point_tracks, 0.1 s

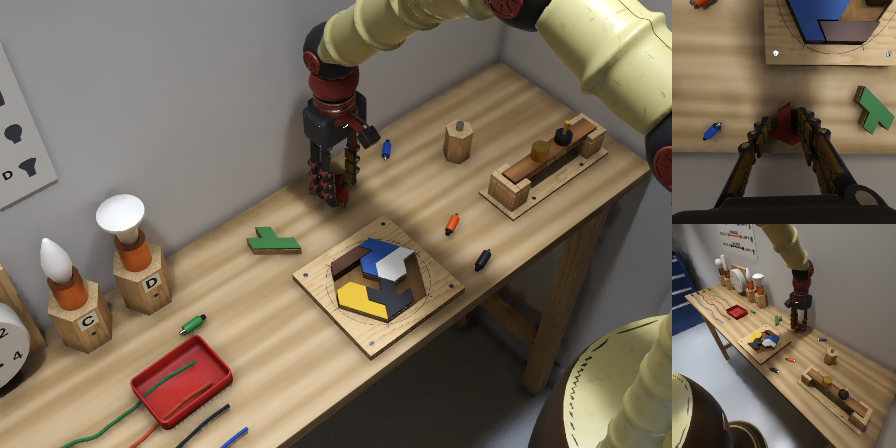R 3 -69 1374, 3 63 77, -75 53 -40, 44. Camera 1060, -2 -63 -78
0: (334.7, 129.8, 1.281)
1: (351.0, 171.8, 1.387)
2: (322.4, 191.4, 1.361)

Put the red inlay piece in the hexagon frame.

0: (335.1, 132.0, 1.283)
1: (348.1, 175.8, 1.387)
2: (325.8, 191.2, 1.366)
